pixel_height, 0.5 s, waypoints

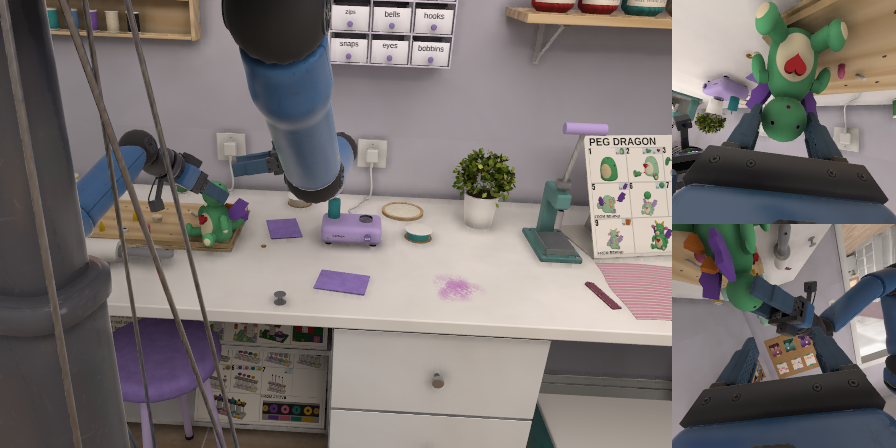R -196 411 1181, -98 17 -8, 5 -14 -99, 75. L -267 490 1214, 52 63 57, -74 0 67, 59. Base. Camera 626, 1 42 91, 100 -4 0

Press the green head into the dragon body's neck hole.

R240165215 L212191136500500500520 B500500500
